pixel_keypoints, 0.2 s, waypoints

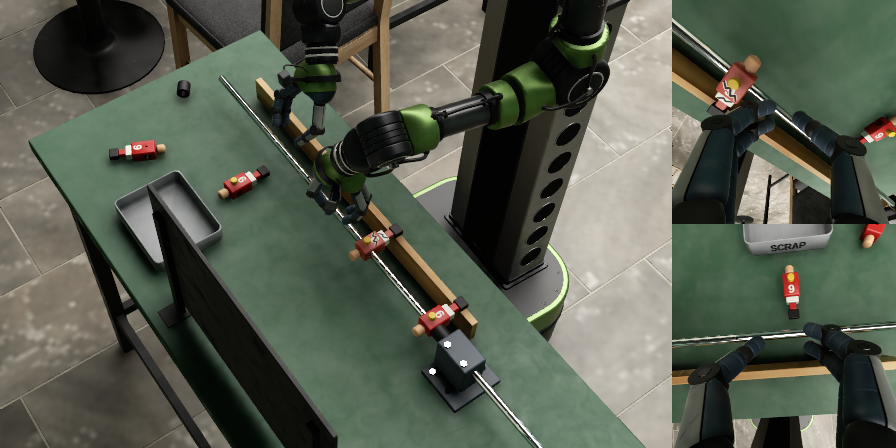R -83 -175 1838, -42 72 55, -57 -68 46, 42, tips 0 -30 145, 12 29 147, -12 29 147. L 5 -23 1743, -1 56 83, -96 -25 15, 18, tips 0 18 146, 12 -17 146, -12 -17 147. Base. Camera 1530, 1 -57 -82

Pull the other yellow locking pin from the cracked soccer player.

R500306487483403486463368488t500500500i500499500m500500500 L529439490519497491536503491t500501500i500500500m500500500 B500500500
